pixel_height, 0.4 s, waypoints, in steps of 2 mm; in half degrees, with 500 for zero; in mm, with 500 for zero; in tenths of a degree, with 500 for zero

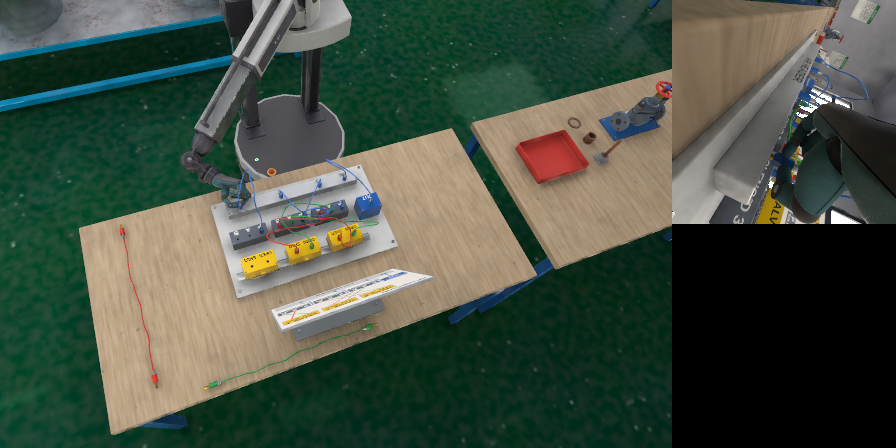R -211 1415 732, 35 34 -87, 93 0 37, 0, tips 14 35 106, 19 57 104, 7 33 70, -8 29 65, -17 31 57. Base. Camera 2276, 8 90 43, 100 -9 0

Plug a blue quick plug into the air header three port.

R240207429500500500500t506521485i504482486m500500499r500500499l501500500 B500500500
